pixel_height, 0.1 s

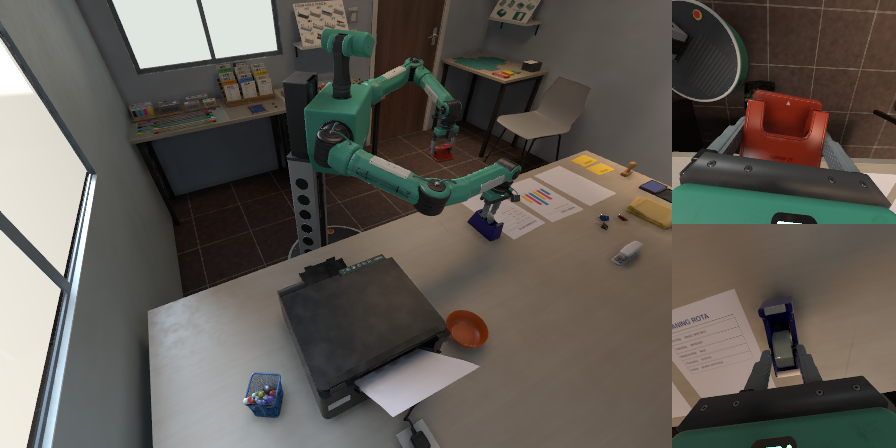R 618 832 988, 0 100 1, -92 1 -39, 37. L 521 770 1419, 1 100 -1, 95 0 32, 101. Base. Camera 927, -1 67 75, 100 2 0

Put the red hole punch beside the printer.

R489210105 L441148158500500500490 B500500500
